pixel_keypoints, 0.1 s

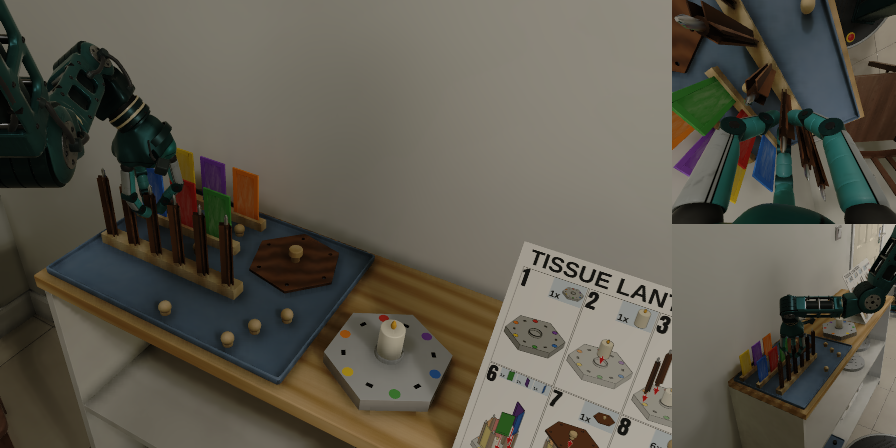R -315 -33 951, -8 82 57, -100 -3 -9, 10, tips 0 -13 153, 11 6 154, -12 7 153. Base. Camera 668, 8 -82 -57

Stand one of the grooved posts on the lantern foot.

R308375501327470501305469500t500528479i464479466m535480468
